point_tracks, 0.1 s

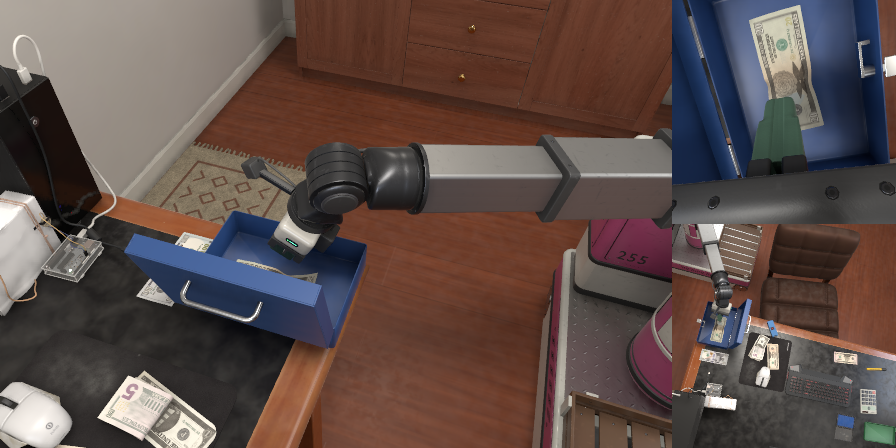R -77 34 773, -42 49 76, 36 -68 64, 0. Camera 1460, 1 -68 -73
0: (315.0, 204.2, 0.681)
1: (281.1, 250.2, 0.766)
2: (286.7, 240.8, 0.779)

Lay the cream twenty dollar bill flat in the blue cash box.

0: (295.3, 204.5, 0.698)
1: (273.8, 255.4, 0.784)
2: (279.2, 246.0, 0.797)
